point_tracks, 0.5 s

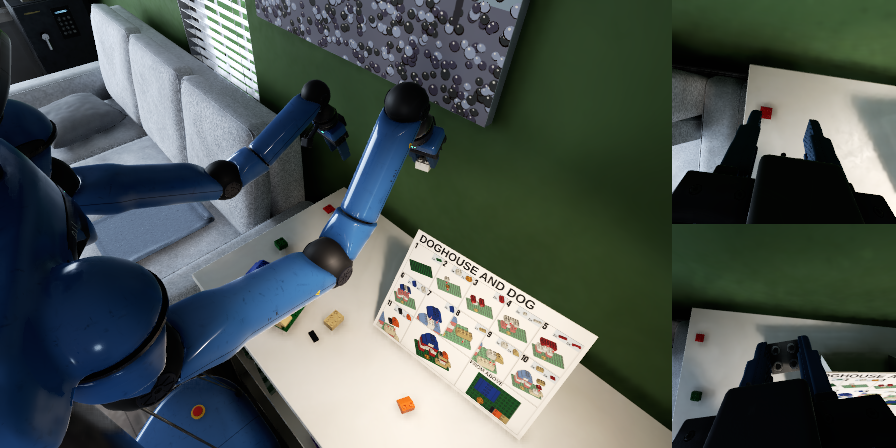R 199 -147 893, 34 26 90, 83 36 -42, 30. L 11 -222 1212, 28 48 83, 62 57 -54, 47. Base. Camera 978, 0 -70 -72
0: (415.7, 131.6, 0.784)
1: (414.2, 153.6, 0.903)
2: (435.2, 160.3, 0.882)
10: (326.8, 122.0, 1.112)
11: (345.6, 154.8, 1.194)
12: (331.6, 144.3, 1.230)
base: (0.000, 0.000, 0.000)

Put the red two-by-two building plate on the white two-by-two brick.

0: (367.0, 185.6, 0.813)
1: (373.6, 195.9, 0.930)
2: (382.2, 195.7, 0.925)
10: (319.5, 156.8, 1.205)
11: (338.7, 183.9, 1.287)
12: (325.8, 173.4, 1.323)
